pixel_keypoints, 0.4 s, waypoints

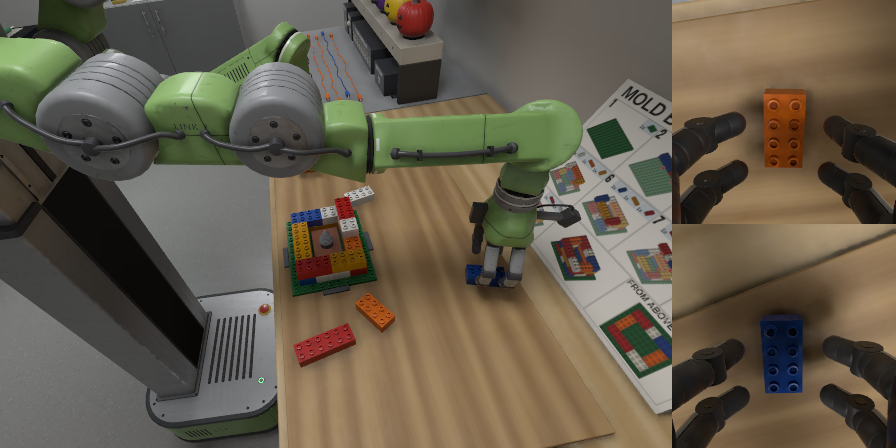R 265 68 594, 9 69 72, -17 72 -67, 50, tips 18 -33 147, 18 33 147, -18 33 146, -18 -33 147. L -75 -177 873, 9 69 72, 0 -72 69, 50, tips 18 33 146, 18 -33 147, -18 -33 146, -18 32 147. Base. Camera 1356, -9 -69 -72

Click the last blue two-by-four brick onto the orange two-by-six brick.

R669493517648542510653587519t500506500i500494500m500495500r500506500 L462329499470382503469407497t500501500i500501500m500500500r500500500 B500500500
